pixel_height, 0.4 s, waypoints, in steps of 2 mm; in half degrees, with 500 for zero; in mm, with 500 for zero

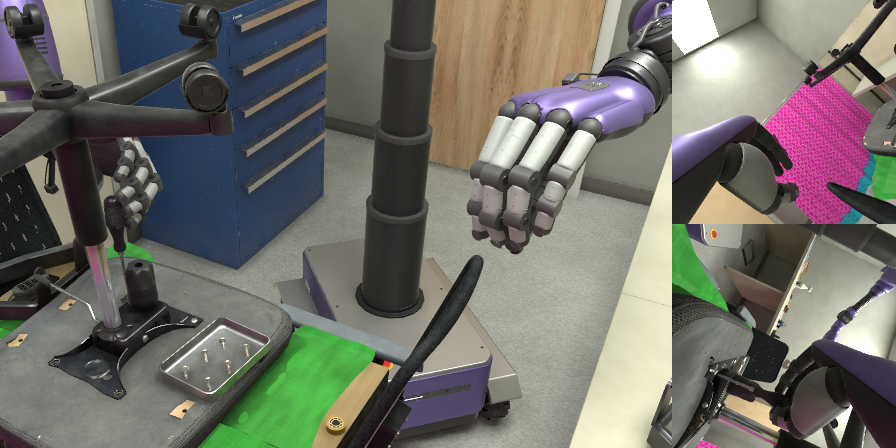R -384 692 1155, 24 21 -95, 97 -10 22, 26, tips 26 55 217, 37 106 219, 7 109 219, -22 104 212, -48 107 191. L 225 483 796, -34 83 -43, 74 53 43, 30, tips 26 -54 218, 37 -110 219, 7 -110 219, -22 -111 213, -48 -115 191. Camera 1605, 1 52 86, 100 -2 0

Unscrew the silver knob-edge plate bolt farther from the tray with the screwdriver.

R118215457500534500486t502527492i499481494m500496499r501497499l500501500 L504227562500499502501t500500500i500500500m500500500r500499500l500499500
